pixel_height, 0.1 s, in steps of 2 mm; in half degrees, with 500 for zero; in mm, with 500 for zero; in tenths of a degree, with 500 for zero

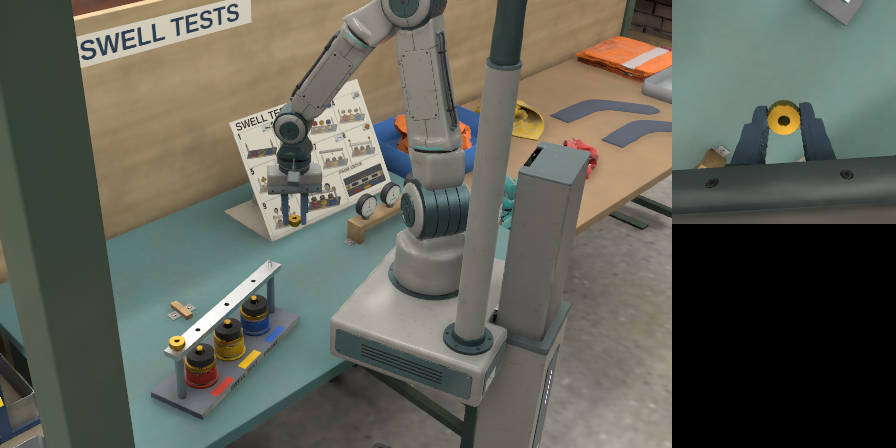R -68 947 1552, 0 100 1, -99 0 -12, 26. Base. Camera 1967, 1 53 85, 100 -2 0

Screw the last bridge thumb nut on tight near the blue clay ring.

R282223519499450500490
